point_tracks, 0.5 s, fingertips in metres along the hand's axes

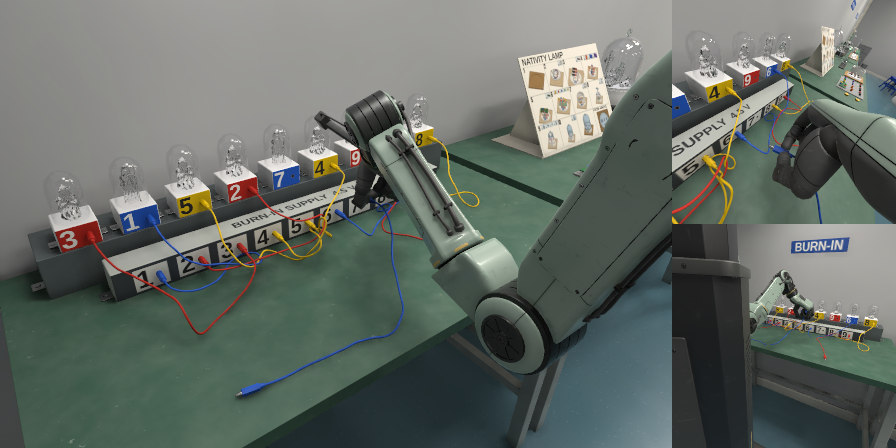R 64 -41 932, -25 72 65, 65 -37 66, 0, tips 23 43 128, 25 66 130, 8 54 75, -13 52 67. Base. Camera 554, 0 -86 -51
0: (387.3, 151.8, 0.855)
1: (364.7, 203.8, 0.926)
2: (370.9, 200.3, 0.939)
3 thumb: (0.023, 0.043, 0.128)
4 index: (0.025, 0.066, 0.130)
5 middle: (0.008, 0.054, 0.075)
6 ring: (-0.013, 0.052, 0.067)
base: (0.000, 0.000, 0.000)

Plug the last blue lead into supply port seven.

0: (402.1, 162.1, 0.948)
1: (383.2, 206.8, 1.026)
2: (390.3, 204.4, 1.036)
3 thumb: (0.026, 0.062, 0.117)
4 index: (0.028, 0.050, 0.120)
